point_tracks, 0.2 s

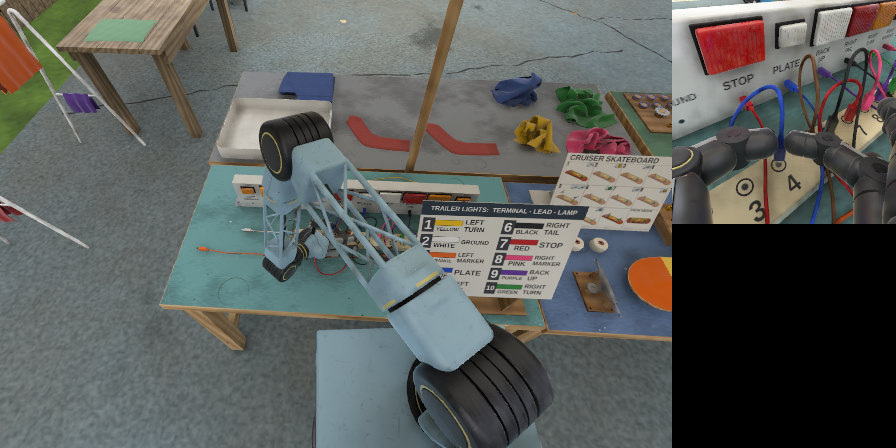R 0 14 1167, 62 -40 68, 75 55 -36, 4, tips 0 -18 158, 30 95 177, 0 10 161, -30 94 176. Base. Head -2 57. Camera 1911, 0 -55 -84
0: (313.2, 241.3, 1.086)
1: (332.5, 225.1, 1.171)
2: (337.5, 228.8, 1.163)
3: (0.000, -0.018, 0.158)
4: (0.030, 0.095, 0.177)
5: (0.000, 0.010, 0.161)
6: (-0.030, 0.094, 0.176)
base: (0.000, 0.000, 0.000)
head: (-0.027, 0.988)

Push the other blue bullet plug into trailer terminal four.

0: (313.4, 242.2, 1.090)
1: (333.2, 225.8, 1.173)
2: (337.3, 228.9, 1.166)
3: (0.000, -0.013, 0.156)
4: (0.030, 0.094, 0.177)
5: (0.000, 0.003, 0.157)
head: (-0.029, 0.987)
